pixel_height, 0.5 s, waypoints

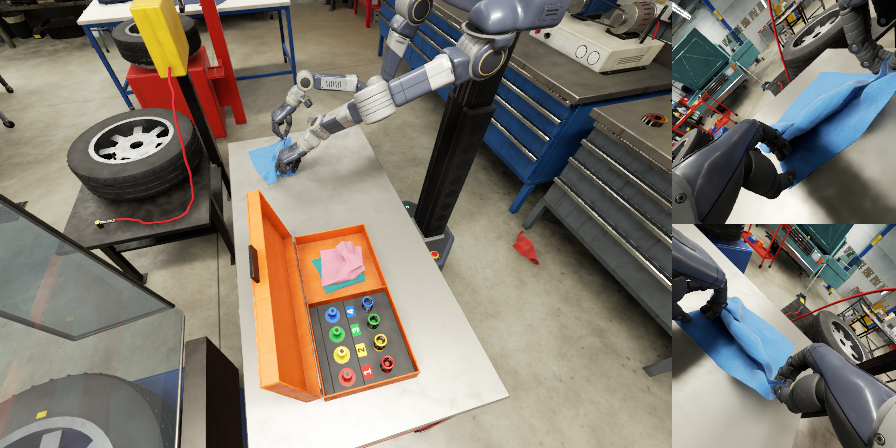R -230 764 1122, -4 100 -1, -91 -4 -42, 0, tips 17 43 123, 23 57 125, 7 55 125, -10 43 56, -22 42 51. L -195 801 936, -12 99 -1, 99 12 12, 19, tips 14 -31 123, 24 -65 125, 7 -64 125, -10 -40 66, -22 -39 59. Base. Camera 817, -1 77 63, 100 1 0

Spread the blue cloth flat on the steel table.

R283134053t501520491i498488495m499489495r500500500l501499501 L287170013500500499525t502518501i500493500m500492500r500500500l500500500 B500500500
